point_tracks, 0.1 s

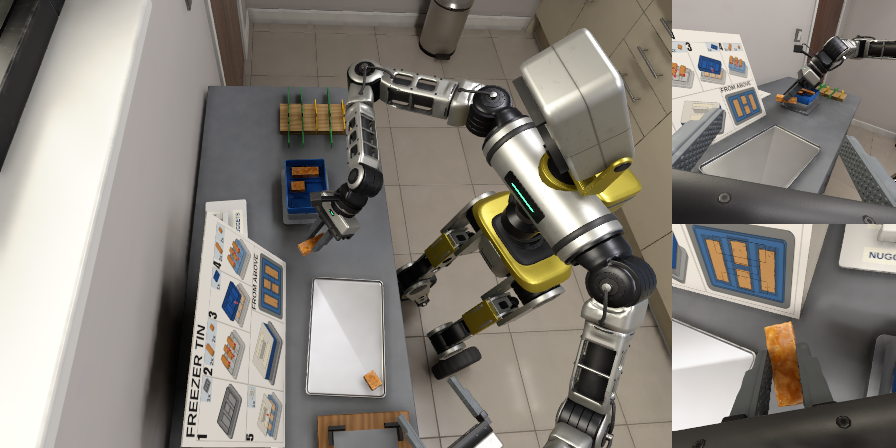R -53 41 1035, -55 64 53, -52 -76 38, 24. L 166 315 767, -55 -72 43, 83 -40 39, 110. Base. Camera 1028, 8 -48 -87
0: (341.1, 207.1, 0.971)
1: (317.6, 247.6, 1.026)
2: (308.4, 233.3, 1.043)
10: (475.2, 466.5, 0.715)
11: (455.3, 381.4, 0.792)
12: (400.4, 422.6, 0.741)
base: (0.000, 0.000, 0.000)

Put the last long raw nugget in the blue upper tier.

0: (339.7, 191.5, 0.989)
1: (311.9, 224.9, 1.054)
2: (309.0, 218.2, 1.062)
10: (475.3, 466.5, 0.715)
11: (455.3, 381.5, 0.792)
12: (400.4, 422.6, 0.742)
